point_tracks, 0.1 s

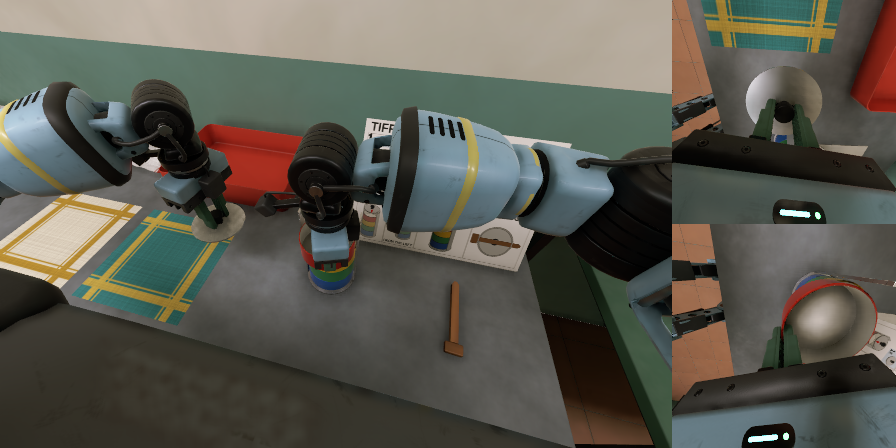R -11 66 452, 1 64 77, -10 -76 64, 3. L -236 -15 511, -1 64 77, 41 -70 59, 24. Base. Head 14 50. Camera 563, 0 -64 -77
0: (326.4, 215.4, 0.360)
1: (329.2, 266.8, 0.445)
2: (328.1, 255.6, 0.459)
10: (189.7, 166.3, 0.419)
11: (222.9, 207.9, 0.524)
12: (207.6, 223.3, 0.498)
base: (0.000, 0.000, 0.000)
head: (0.244, 0.873)

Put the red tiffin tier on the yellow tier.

0: (328.6, 209.4, 0.368)
1: (331.0, 260.3, 0.454)
2: (329.9, 250.3, 0.467)
10: (189.6, 166.2, 0.418)
11: (218.8, 211.9, 0.517)
12: (211.9, 218.9, 0.505)
head: (0.243, 0.872)
